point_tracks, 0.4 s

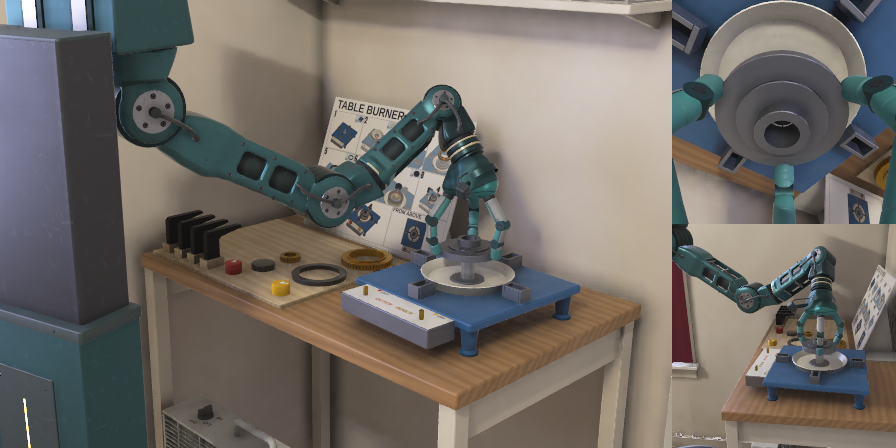R 230 36 1641, 0 96 29, -70 -21 69, 96, tips 0 -58 152, 48 28 152, -47 27 152. Base. Camera 646, 0 -96 -29
0: (469.9, 176.7, 1.606)
1: (494.3, 251.3, 1.601)
2: (441.5, 236.5, 1.680)
3: (0.000, -0.058, 0.152)
4: (0.048, 0.028, 0.152)
5: (-0.047, 0.027, 0.152)
base: (0.000, 0.000, 0.000)

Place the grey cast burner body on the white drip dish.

0: (469.2, 181.7, 1.609)
1: (490.2, 255.1, 1.609)
2: (444.2, 242.1, 1.678)
3: (0.000, -0.043, 0.151)
4: (0.024, 0.017, 0.148)
5: (-0.023, 0.016, 0.148)
